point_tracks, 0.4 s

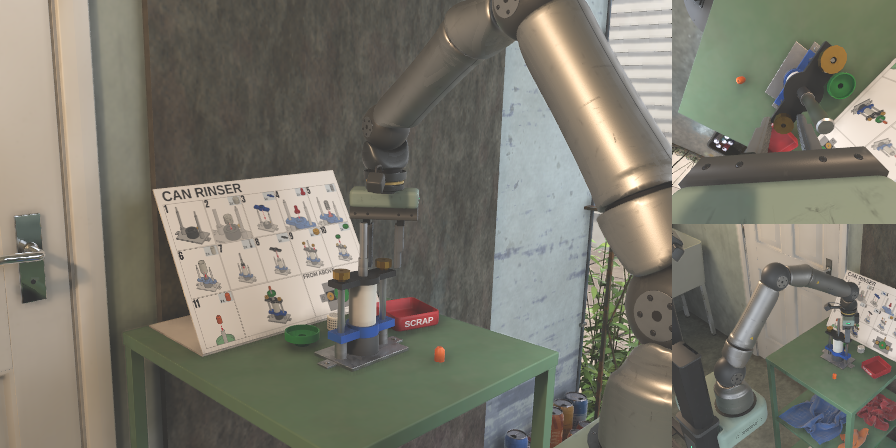R 80 60 1163, -1 98 21, -99 -4 14, 36. Camera 450, 1 -98 -20
0: (383.7, 188.3, 1.138)
1: (399.1, 259.5, 1.159)
2: (365.6, 258.1, 1.167)

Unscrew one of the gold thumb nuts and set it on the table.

0: (383.5, 188.5, 1.138)
1: (391.9, 262.8, 1.139)
2: (372.9, 255.4, 1.186)
